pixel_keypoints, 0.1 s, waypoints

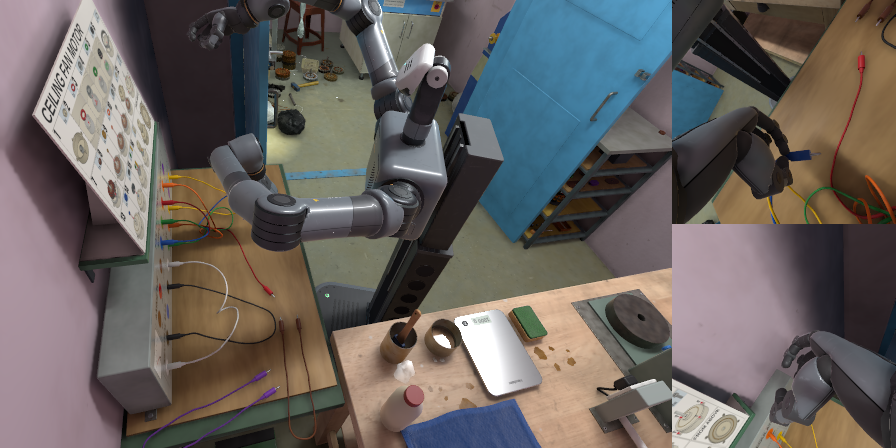R -348 -446 926, -64 77 -5, -63 -48 61, 18, tips 17 23 107, 26 70 109, 6 44 75, -13 40 66. L -247 -44 1115, -54 49 68, -84 -36 -41, 0, tips 16 -35 108, 24 -50 109, 6 -44 66, -13 -42 59. Base. Camera 951, 16 -66 -74

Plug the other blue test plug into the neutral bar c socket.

R392180499363235502359231497t500501500i500500500m500500500r500500500 L437492421413506432422516435t502495497i500504498m500500503r500501502 B500500499
